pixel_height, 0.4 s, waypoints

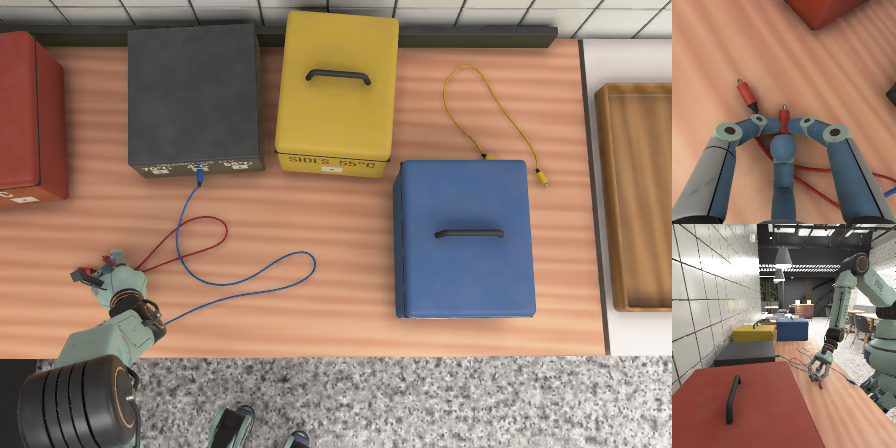R -437 1183 131, -45 72 53, 83 13 54, 15, tips 0 -13 143, 10 7 145, 18 -11 95. Base. Camera 1192, 1 98 18, 100 -2 0

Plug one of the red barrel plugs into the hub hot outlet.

R113264006500500500485t500515494i491491493m500500501 B500500500
